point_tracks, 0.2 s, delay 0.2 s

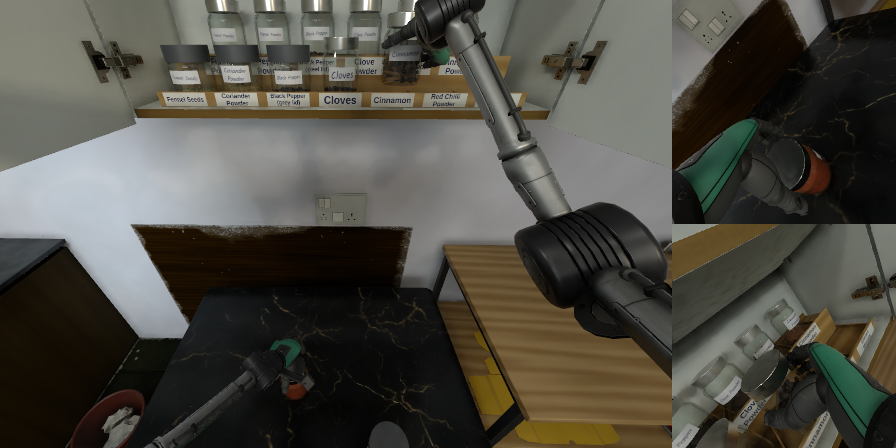R 140 -362 513, -45 -27 85, 88 -28 37, 74, tips 15 3 125, 21 92 126, 4 92 125, -13 90 122, -28 89 109. L -122 416 738, -1 81 58, -27 56 -78, 96, tips 15 10 123, 21 -104 125, 4 -104 125, -13 -104 122, -28 -103 103. Base. Head 0 36. Camera 1530, 0 -81 -58
0: (456.1, 17.3, 0.411)
1: (386.2, 42.7, 0.495)
2: (422.8, 41.8, 0.531)
3: (0.015, 0.003, 0.125)
4: (0.021, 0.092, 0.126)
5: (0.004, 0.092, 0.125)
6: (-0.013, 0.090, 0.122)
7: (-0.028, 0.089, 0.109)
10: (288.6, 345.1, 0.668)
11: (284.0, 389.0, 0.692)
12: (300.1, 348.5, 0.783)
13: (0.015, 0.010, 0.123)
14: (0.021, -0.104, 0.125)
15: (0.004, -0.104, 0.125)
16: (-0.013, -0.104, 0.122)
17: (-0.028, -0.103, 0.103)
base: (0.000, 0.000, 0.000)
head: (-0.001, 0.620)

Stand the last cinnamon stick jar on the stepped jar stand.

0: (438.0, 30.7, 0.445)
1: (378.5, 51.9, 0.533)
2: (408.1, 50.7, 0.562)
3: (0.018, 0.049, 0.116)
4: (0.021, 0.067, 0.125)
5: (0.005, 0.078, 0.124)
6: (-0.012, 0.083, 0.122)
7: (-0.028, 0.090, 0.109)
10: (288.7, 346.2, 0.669)
11: (284.2, 389.8, 0.694)
12: (300.2, 349.3, 0.784)
15: (0.004, -0.105, 0.125)
16: (-0.013, -0.105, 0.122)
17: (-0.028, -0.104, 0.103)
